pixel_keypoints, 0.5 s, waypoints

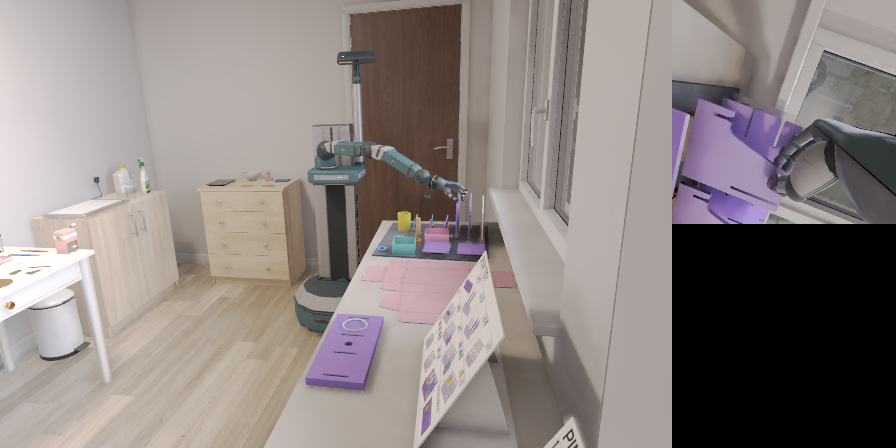R 572 -119 2161, 14 62 -77, 98 -20 2, 13, tips 15 33 124, 21 61 125, 4 61 125. Base. Camera 669, -5 -96 -28

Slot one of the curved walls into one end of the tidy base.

R613439500619461500624460500t500505500i500490500m500492500 B500500500
